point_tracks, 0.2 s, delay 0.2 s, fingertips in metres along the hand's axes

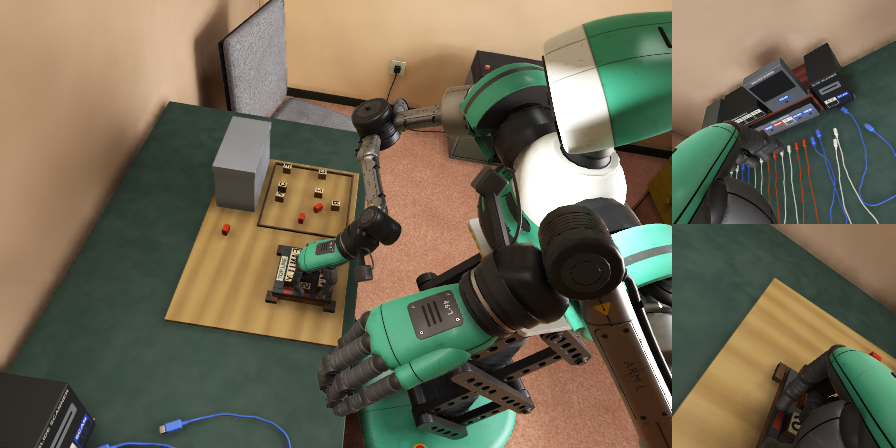R -51 139 1002, -13 74 66, -99 -17 -1, 15, tips 15 26 124, 16 68 126, 6 43 72, -10 41 62, -22 40 56. L 51 143 492, -12 66 74, 98 -6 21, 96, tips 15 12 123, 21 -106 124, 4 -106 125, -13 -107 122, -28 -104 102. Base. Camera 902, 12 -66 -74
0: (316.8, 249.4, 0.922)
1: (318.7, 291.7, 1.002)
2: (302.1, 288.9, 1.001)
3 thumb: (0.015, 0.026, 0.124)
4 index: (0.016, 0.068, 0.126)
5 middle: (0.006, 0.043, 0.072)
6 ring: (-0.010, 0.041, 0.062)
7 little: (-0.022, 0.040, 0.056)
10: (413.6, 300.1, 0.403)
11: (438.4, 357.6, 0.504)
12: (329.1, 371.8, 0.479)
13 thumb: (0.015, 0.012, 0.123)
14 index: (0.021, -0.106, 0.124)
15 middle: (0.004, -0.106, 0.125)
16 ring: (-0.013, -0.107, 0.122)
17 little: (-0.028, -0.104, 0.102)
base: (0.000, 0.000, 0.000)

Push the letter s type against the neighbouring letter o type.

0: (298.5, 251.2, 0.929)
1: (303.0, 287.7, 1.018)
2: (286.4, 284.9, 1.018)
4 index: (0.015, 0.067, 0.126)
5 middle: (0.006, 0.043, 0.073)
6 ring: (-0.010, 0.041, 0.065)
7 little: (-0.022, 0.040, 0.059)
10: (413.4, 299.6, 0.403)
11: (438.3, 357.2, 0.504)
12: (328.9, 371.3, 0.479)
